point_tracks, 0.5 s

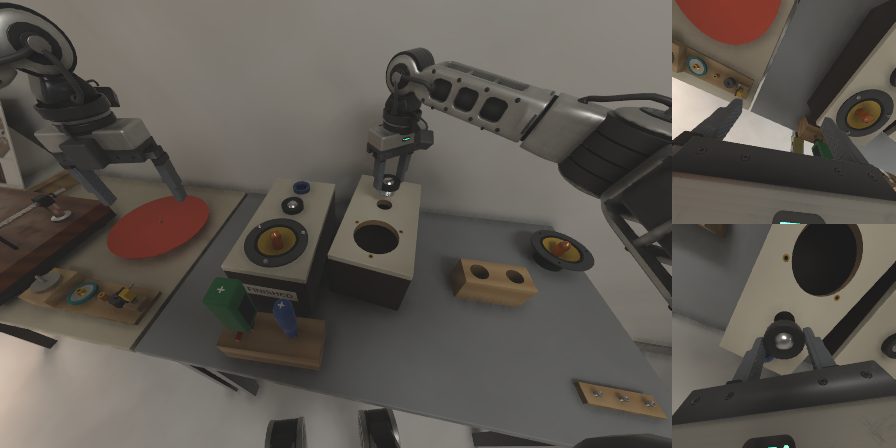R 122 -101 515, 0 70 71, -88 34 -33, 52. L -336 -50 390, 0 71 71, 100 -6 6, 110. Base. Head -5 45. Camera 1255, 0 -71 -71
0: (398.3, 126.3, 0.429)
1: (400.4, 174.9, 0.527)
2: (375.0, 183.5, 0.503)
10: (88.7, 124.0, 0.305)
11: (181.1, 192.2, 0.394)
12: (102.8, 196.3, 0.386)
base: (0.000, 0.000, 0.000)
head: (-0.088, 0.786)

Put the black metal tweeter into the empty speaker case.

0: (395.2, 143.2, 0.451)
1: (396.2, 187.4, 0.547)
2: (375.1, 195.0, 0.526)
10: (88.8, 123.9, 0.305)
11: (181.2, 192.2, 0.394)
12: (102.8, 196.3, 0.386)
head: (-0.089, 0.785)
